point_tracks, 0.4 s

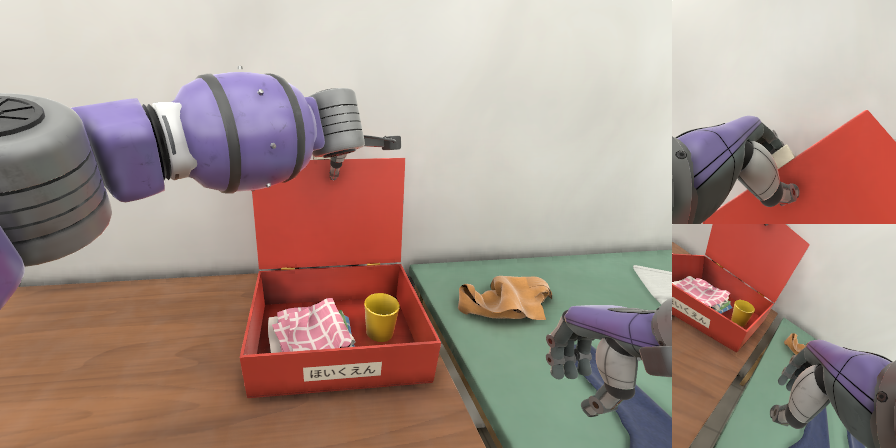R 278 187 366, 0 90 43, -2 -43 90, 30, tips 15 24 124, 21 69 125, 4 69 125, -12 70 121. L -6 -118 608, -5 49 87, 7 87 -48, 38, tips 15 -20 124, 21 -73 125, 4 -73 125, -13 -74 121. Base. Head 9 26. Camera 461, 0 -90 -44
0: (615.2, 302.2, 0.314)
1: (591.8, 404.9, 0.343)
2: (561.0, 366.2, 0.388)
3: (0.015, 0.024, 0.124)
4: (0.021, 0.069, 0.125)
5: (0.004, 0.069, 0.125)
6: (-0.012, 0.070, 0.121)
10: (335.1, 112.1, 0.503)
11: (332.7, 173.7, 0.594)
12: (330.6, 150.1, 0.622)
13: (0.015, -0.020, 0.124)
14: (0.021, -0.073, 0.125)
15: (0.004, -0.073, 0.125)
16: (-0.013, -0.074, 0.121)
base: (0.000, 0.000, 0.000)
head: (0.151, 0.451)

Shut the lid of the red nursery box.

0: (615.2, 302.1, 0.314)
1: (592.0, 405.1, 0.343)
2: (560.8, 365.8, 0.389)
4: (0.021, 0.070, 0.126)
10: (335.6, 112.0, 0.498)
11: (333.2, 174.2, 0.589)
12: (331.0, 150.4, 0.617)
13: (0.015, -0.020, 0.125)
15: (0.004, -0.074, 0.125)
